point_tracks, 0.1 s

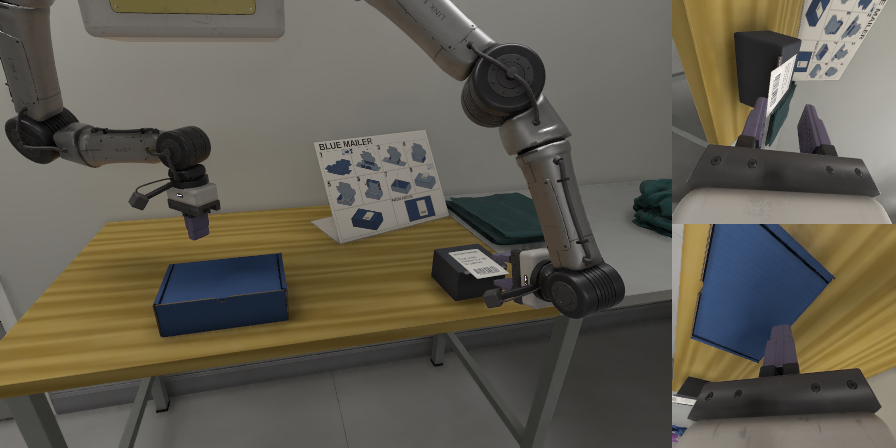R -283 15 771, 1 92 40, -84 -21 50, 0. L 327 88 723, -24 -5 97, -10 -99 -8, 40. Base. Camera 480, -1 -92 -40
0: (188.0, 174.0, 0.723)
1: (200.9, 231.6, 0.765)
2: (194.5, 229.4, 0.776)
10: (554.5, 280.9, 0.606)
11: (503.4, 253.2, 0.721)
12: (505.3, 283.7, 0.725)
base: (0.000, 0.000, 0.000)

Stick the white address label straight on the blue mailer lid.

0: (189.7, 183.1, 0.731)
1: (202.9, 239.7, 0.773)
2: (195.4, 237.0, 0.785)
10: (551.9, 290.4, 0.614)
11: (501.7, 261.4, 0.728)
12: (503.7, 291.6, 0.732)
